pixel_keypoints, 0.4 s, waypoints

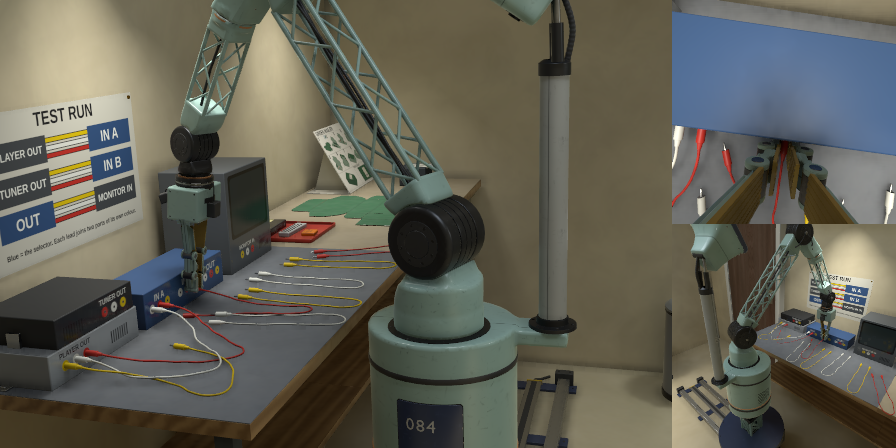R -343 138 2025, -5 96 26, 33 -23 92, 10. Base. Camera 1434, -5 -97 -23

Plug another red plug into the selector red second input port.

R359513500355588497363580502 B500500500
